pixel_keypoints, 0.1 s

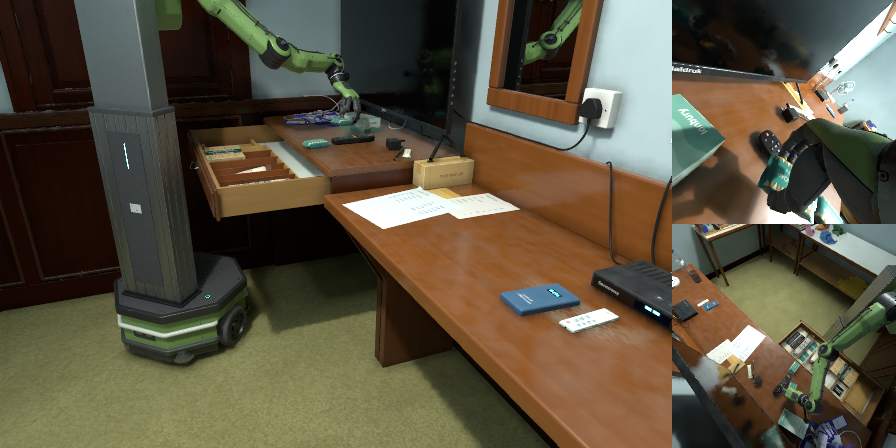R 48 -406 1835, -10 96 27, 67 27 -69, 47, tips 15 15 124, 23 77 126, 6 77 125, -10 42 56. Base. Camera 1226, 0 -92 -39

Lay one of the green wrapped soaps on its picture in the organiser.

R515290498506336495516338500t501521496i499489498m500490497r500500500 B500500500
